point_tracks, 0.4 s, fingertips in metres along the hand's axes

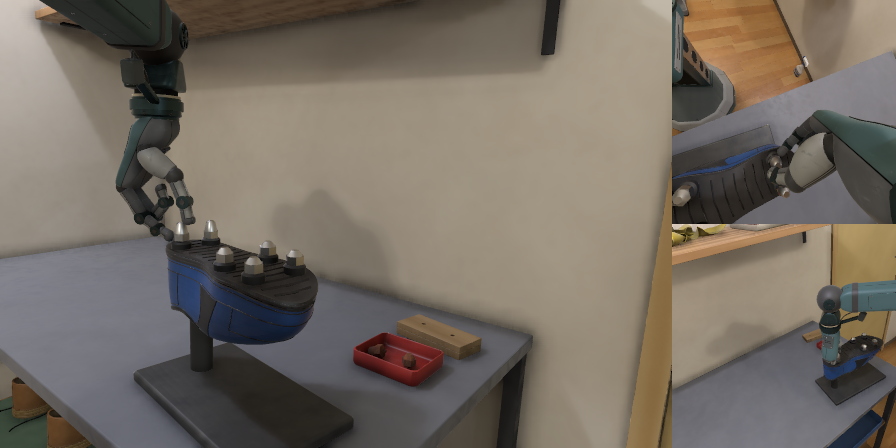R -206 0 606, 55 84 -2, -79 53 31, 11, tips 14 29 124, 16 65 125, 6 44 69. Base. Camera 328, 4 -98 -17
0: (123.8, 144.9, 0.608)
1: (182.8, 216.3, 0.601)
2: (166.4, 228.9, 0.611)
3 thumb: (0.014, 0.029, 0.124)
4 index: (0.016, 0.065, 0.125)
5 middle: (0.006, 0.044, 0.069)
base: (0.000, 0.000, 0.000)

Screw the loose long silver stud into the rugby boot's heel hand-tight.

0: (108.9, 146.4, 0.549)
1: (185.2, 215.8, 0.607)
2: (164.5, 232.2, 0.597)
3 thumb: (0.015, 0.027, 0.125)
4 index: (0.015, 0.066, 0.125)
5 middle: (0.006, 0.044, 0.073)
